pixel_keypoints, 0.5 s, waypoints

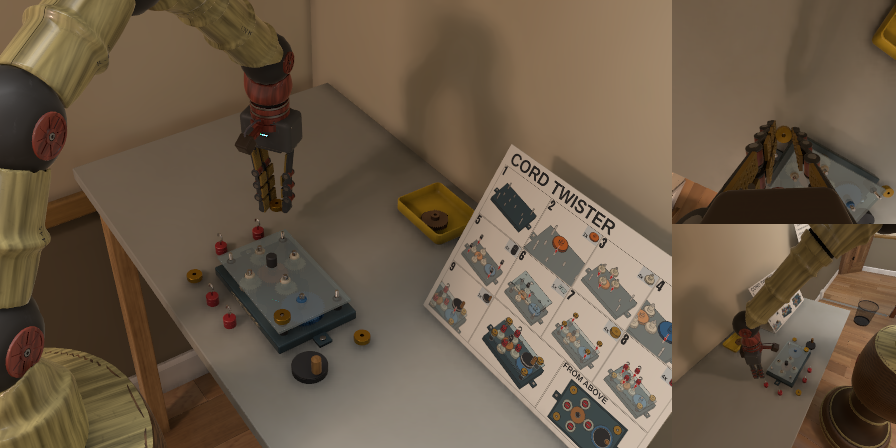R -103 -44 1553, 2 77 64, 91 25 -33, 24. Base. Camera 1034, -1 -77 -64

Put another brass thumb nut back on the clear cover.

R437378487435463484447463492 B500500500
